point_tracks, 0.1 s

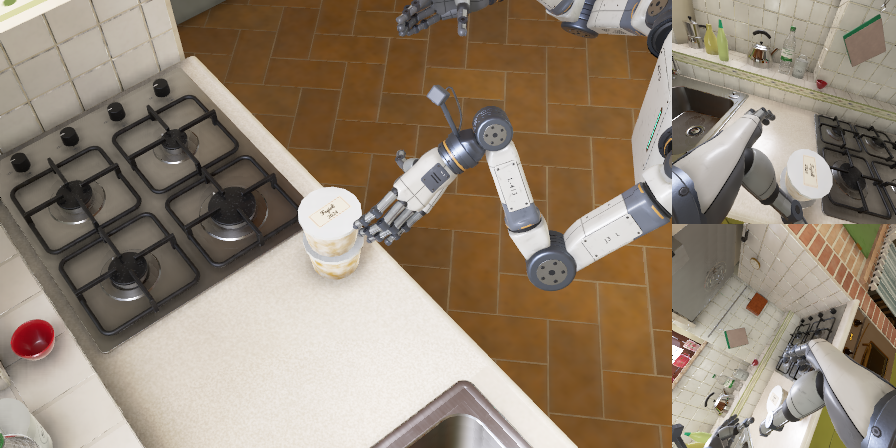R 173 -359 1519, -42 78 -48, -89 -24 39, 96, tips 15 -12 123, 21 106 124, 4 106 125, -13 107 122, -28 104 102. L 67 -55 1411, -63 14 76, 44 -74 50, 96, tips 15 36 106, 21 -129 107, 4 -130 108, -13 -131 104, -31 -125 83. Camera 2264, -5 -59 -81
0: (454.1, -18.2, 1.576)
1: (461.4, 29.1, 1.496)
2: (401.3, 19.6, 1.541)
3: (0.015, -0.012, 0.123)
4: (0.021, 0.106, 0.124)
5: (0.004, 0.106, 0.125)
6: (-0.013, 0.107, 0.122)
7: (-0.028, 0.104, 0.102)
10: (426.1, 177.3, 1.320)
11: (388.9, 165.7, 1.440)
12: (360.1, 215.9, 1.382)
13: (0.015, 0.036, 0.106)
14: (0.021, -0.129, 0.107)
15: (0.004, -0.130, 0.108)
16: (-0.013, -0.131, 0.104)
17: (-0.031, -0.125, 0.083)

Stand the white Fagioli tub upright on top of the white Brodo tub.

done
